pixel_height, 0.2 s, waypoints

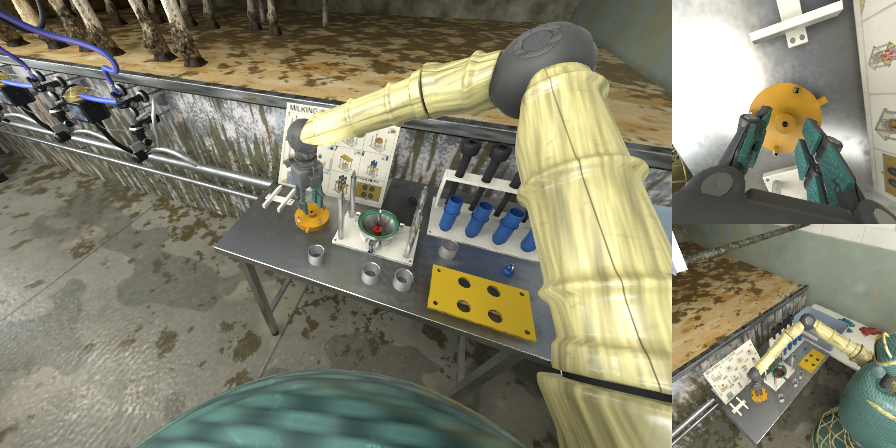R -84 549 634, 0 100 0, 81 0 58, 42. Camera 624, 0 71 70, 100 0 0

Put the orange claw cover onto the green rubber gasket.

R310203070
